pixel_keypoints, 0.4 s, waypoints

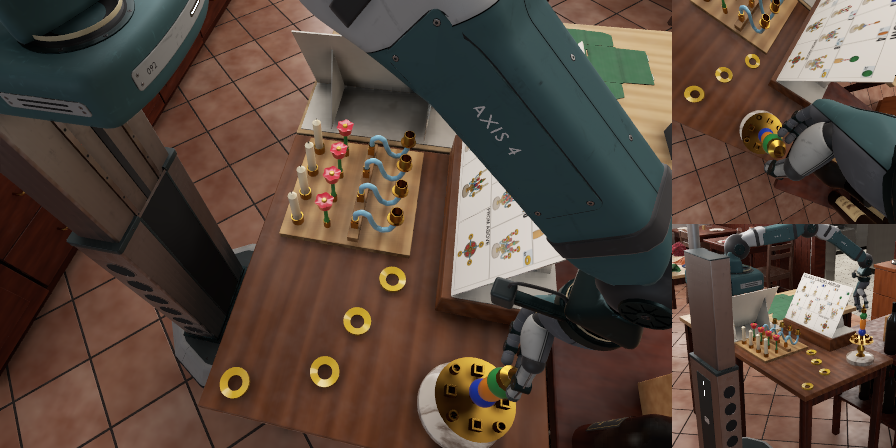R 212 177 470, -22 88 41, 37 -31 87, 41, tips 15 19 124, 22 75 125, 4 75 125. Base. Camera 799, -5 -52 -86

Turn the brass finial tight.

R662597506691744502658698498t500500500i500500500m500500500 B500500500
